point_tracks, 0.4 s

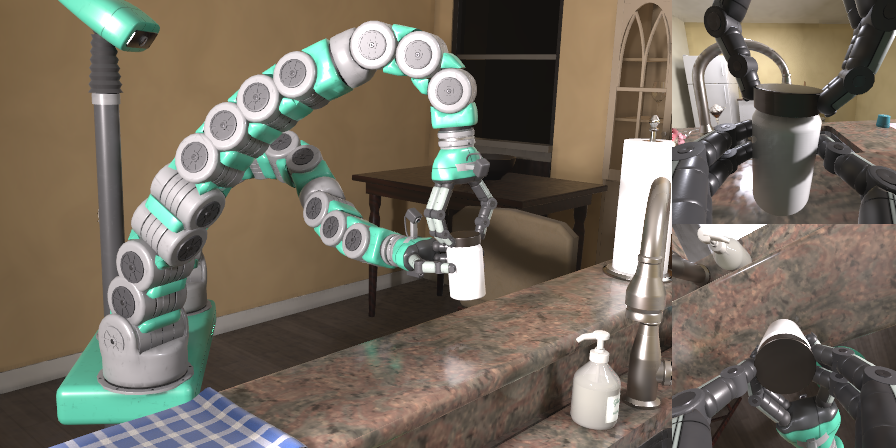R 215 17 1257, 10 98 17, -91 16 -39, 47, tips 0 -32 145, 12 33 146, -12 31 146. L 216 67 1271, 63 11 -77, -77 19 -61, 52, tips 0 36 144, 12 -33 147, -12 -34 147. Camera 430, 2 -98 -20
0: (457.2, 162.2, 1.237)
1: (479.0, 229.8, 1.270)
2: (445.5, 236.4, 1.244)
3: (0.000, -0.032, 0.145)
4: (0.012, 0.033, 0.146)
5: (-0.012, 0.031, 0.146)
10: (411.8, 252.5, 1.363)
11: (447.8, 266.8, 1.249)
12: (475.9, 257.5, 1.293)
13: (0.000, 0.036, 0.144)
14: (0.012, -0.033, 0.147)
15: (-0.012, -0.034, 0.147)

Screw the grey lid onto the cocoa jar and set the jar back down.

0: (457.2, 163.4, 1.238)
1: (480.1, 230.9, 1.270)
2: (444.3, 237.6, 1.244)
3: (0.000, -0.035, 0.145)
4: (0.012, 0.034, 0.146)
5: (-0.012, 0.033, 0.146)
10: (411.4, 252.2, 1.361)
11: (451.5, 265.0, 1.253)
12: (473.3, 257.8, 1.289)
13: (0.000, 0.004, 0.134)
14: (0.012, -0.007, 0.140)
15: (-0.012, -0.005, 0.138)
